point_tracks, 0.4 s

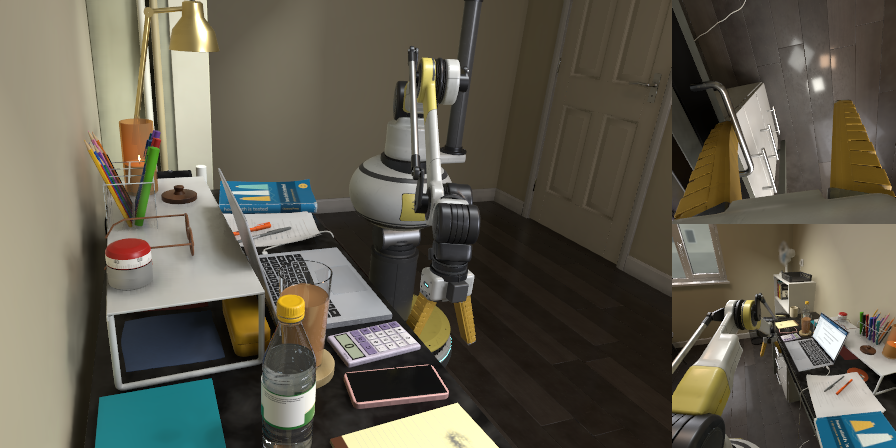R 198 240 1025, -6 93 37, 94 -7 33, 111. Camera 590, 5 -93 -37
0: (444.2, 291.7, 0.981)
1: (406.0, 350.8, 1.003)
2: (464.7, 340.8, 1.047)

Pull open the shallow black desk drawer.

0: (474.3, 287.8, 1.002)
1: (436.6, 345.8, 1.025)
2: (492.8, 335.9, 1.068)
